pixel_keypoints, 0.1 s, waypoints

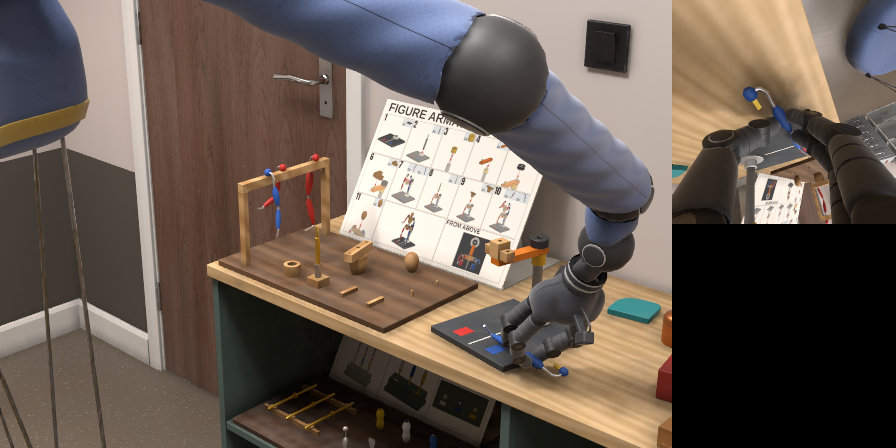R 307 198 1695, -26 65 72, -96 -10 -26, 10, tips 0 -17 178, 15 11 178, -15 21 178. Base. Camera 825, -1 -94 -35

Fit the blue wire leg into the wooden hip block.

R723614502698682501686680502t500506498i500491496m500500500 B500500500
